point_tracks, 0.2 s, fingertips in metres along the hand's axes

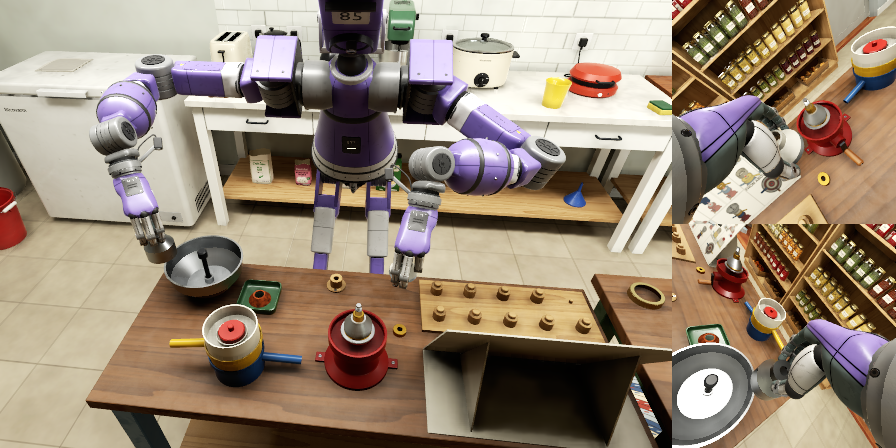R -402 20 939, 0 79 62, 49 54 -68, 31, tips 15 23 124, 22 69 125, 4 69 125, -13 64 122. L 139 96 864, 0 80 61, 31 -58 76, 54, tips 15 -11 125, 24 -81 126, 7 -80 125, -10 -41 61. Base. Camera 827, 0 -79 -62
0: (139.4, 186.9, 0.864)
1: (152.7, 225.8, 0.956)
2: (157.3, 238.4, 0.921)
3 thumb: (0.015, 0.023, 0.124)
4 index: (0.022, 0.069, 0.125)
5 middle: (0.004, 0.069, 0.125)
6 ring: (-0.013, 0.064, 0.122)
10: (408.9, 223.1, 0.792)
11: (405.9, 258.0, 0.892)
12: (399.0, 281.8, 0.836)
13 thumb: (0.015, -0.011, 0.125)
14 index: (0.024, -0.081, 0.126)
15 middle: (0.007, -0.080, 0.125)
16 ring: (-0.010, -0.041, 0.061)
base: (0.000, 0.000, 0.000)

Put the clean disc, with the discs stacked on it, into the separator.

0: (139.4, 186.7, 0.864)
1: (153.4, 227.4, 0.951)
2: (156.6, 236.4, 0.926)
3 thumb: (0.017, 0.038, 0.121)
4 index: (0.021, 0.060, 0.123)
5 middle: (0.005, 0.063, 0.123)
6 ring: (-0.013, 0.065, 0.122)
10: (389.6, 230.7, 0.769)
11: (390.0, 268.5, 0.863)
12: (378.9, 287.2, 0.821)
13 thumb: (0.016, -0.015, 0.125)
14 index: (0.023, -0.079, 0.126)
15 middle: (0.007, -0.079, 0.125)
16 ring: (-0.010, -0.041, 0.062)
